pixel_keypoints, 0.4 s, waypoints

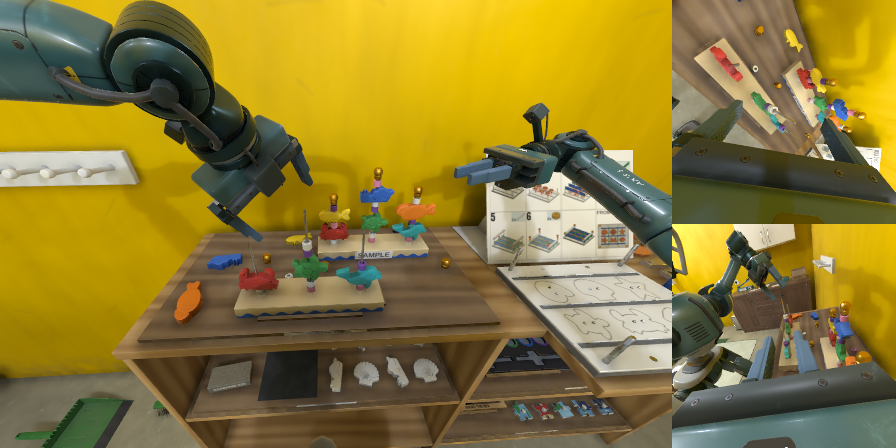R 246 -91 418, -97 23 -9, -20 -51 84, 27. L -87 -30 354, 20 44 88, 62 -75 23, 110. Base. Camera 410, 0 -86 -52

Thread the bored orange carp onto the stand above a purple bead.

R687406499 L317391579406433566365531481
